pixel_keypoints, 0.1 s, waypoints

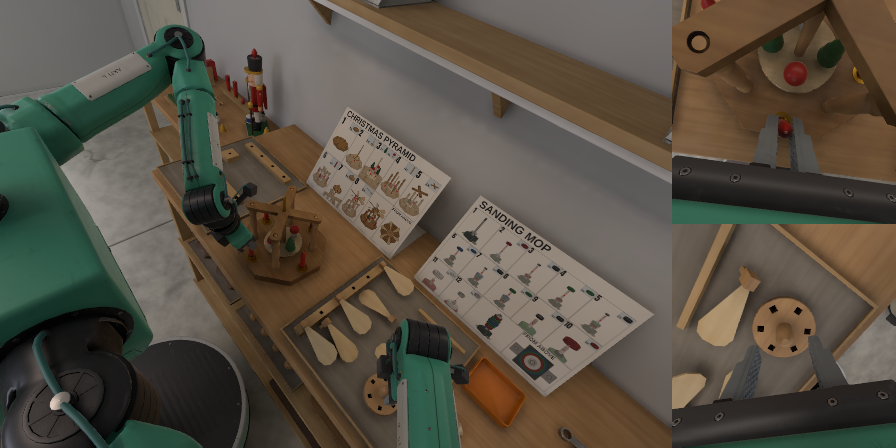R 112 336 652, -13 68 72, -6 72 -69, 50. L -225 49 817, 17 42 89, 66 63 -42, 13. Base. Camera 773, 14 -65 -74

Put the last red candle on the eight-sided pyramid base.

R568707499551712500553766500 L393505515416535516412527510 B501500500
